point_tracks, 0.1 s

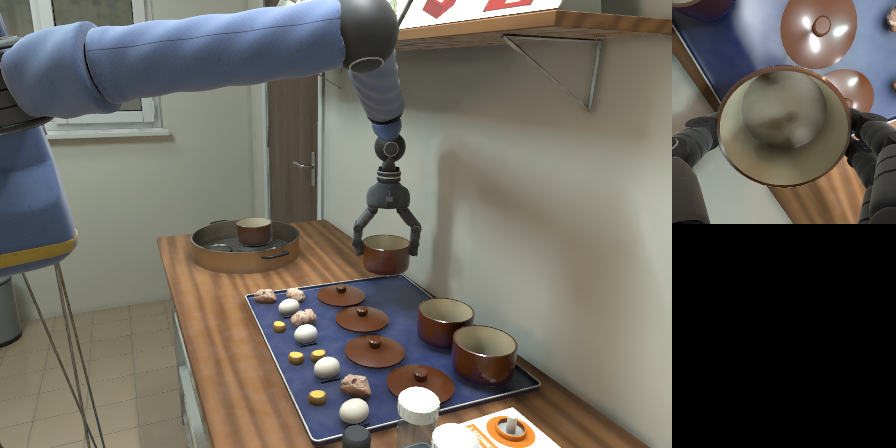R 131 61 1307, -1 96 29, -99 -4 10, 117, tips 0 -72 177, 15 68 178, -15 68 178. Base. Camera 599, 2 -96 -29
0: (386.8, 202.1, 1.272)
1: (411.4, 247.6, 1.300)
2: (359.0, 245.3, 1.314)
3: (0.000, -0.072, 0.177)
4: (0.015, 0.068, 0.178)
5: (-0.015, 0.068, 0.178)
base: (0.000, 0.000, 0.000)

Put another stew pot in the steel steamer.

0: (367.4, 198.6, 1.300)
1: (388.9, 243.2, 1.329)
2: (343.2, 240.9, 1.341)
3: (0.000, -0.051, 0.178)
4: (0.015, 0.050, 0.178)
5: (-0.015, 0.050, 0.179)
